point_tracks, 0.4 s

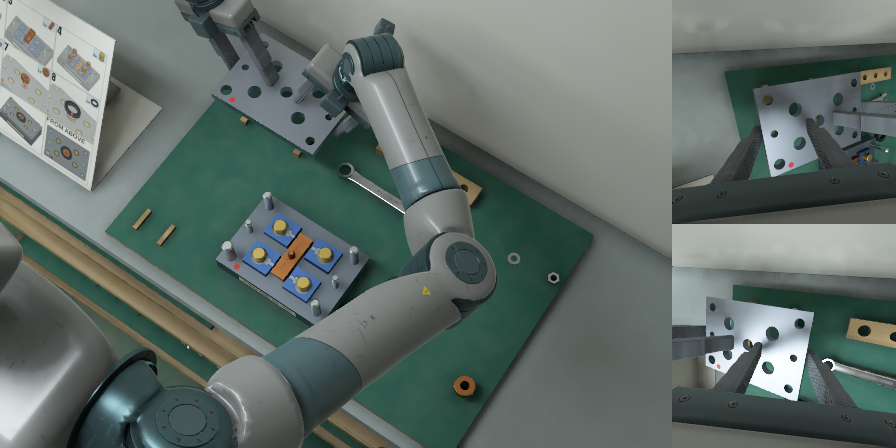R -24 -179 1769, -29 17 94, 76 63 12, 71. L -136 -249 1801, 34 57 75, 75 31 -58, 71. Base. Camera 1658, -3 -40 -92
0: (342.4, 89.7, 1.656)
1: (298.3, 92.8, 1.764)
2: (341.8, 129.5, 1.774)
10: (221.2, 17.7, 1.711)
11: (271.9, 76.6, 1.775)
12: (232.1, 63.6, 1.827)
base: (0.000, 0.000, 0.000)

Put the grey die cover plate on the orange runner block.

0: (339.0, 131.0, 1.599)
1: (292.0, 129.7, 1.704)
2: (335.1, 166.7, 1.718)
10: (224.4, 61.6, 1.649)
11: (277.8, 121.0, 1.709)
12: (238.9, 107.6, 1.763)
